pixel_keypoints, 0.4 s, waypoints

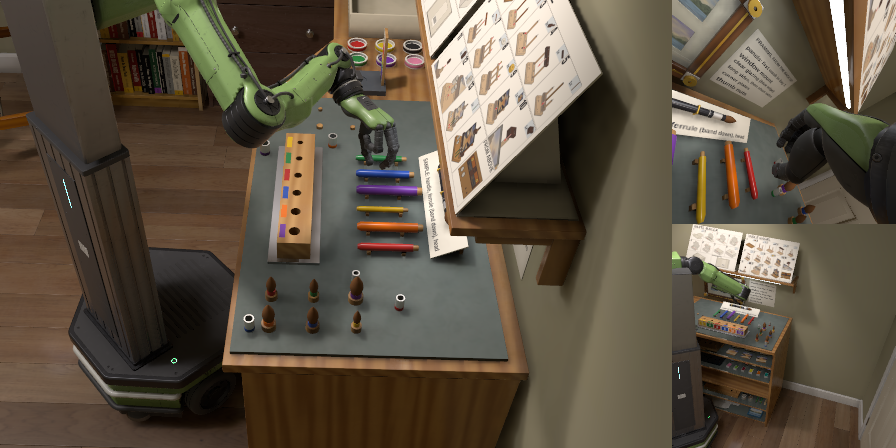R 87 -132 1517, 4 95 32, 76 18 -62, 25, tips 15 27 124, 24 67 125, 6 66 125, -10 40 66. Base. Camera 1972, 4 -71 -70

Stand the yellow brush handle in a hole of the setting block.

R560357518548429530557440530t500500500i500500500m500501500r500500500 B500500500
